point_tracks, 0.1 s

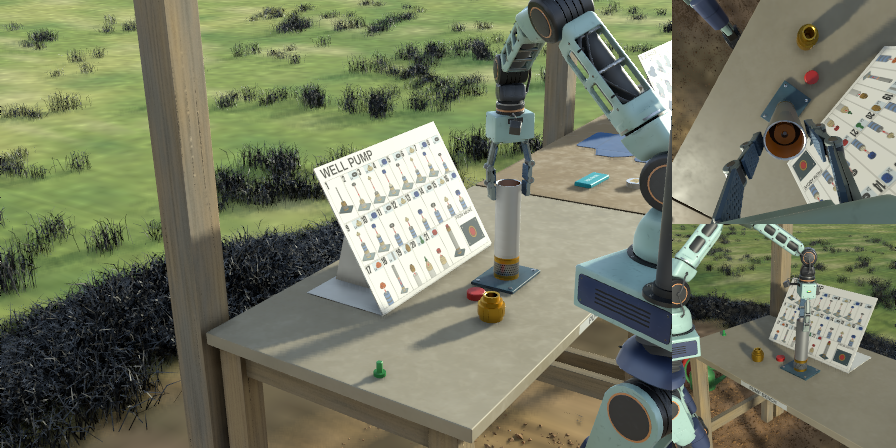R 403 -82 1961, 6 93 35, -97 13 -18, 71. Base. Camera 1656, -4 -94 -35
0: (508.7, 137.7, 1.919)
1: (526.3, 185.3, 1.970)
2: (489.6, 190.1, 1.953)
base: (0.000, 0.000, 0.000)

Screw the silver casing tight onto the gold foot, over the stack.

0: (508.8, 139.1, 1.919)
1: (524.8, 186.2, 1.975)
2: (490.6, 192.2, 1.946)
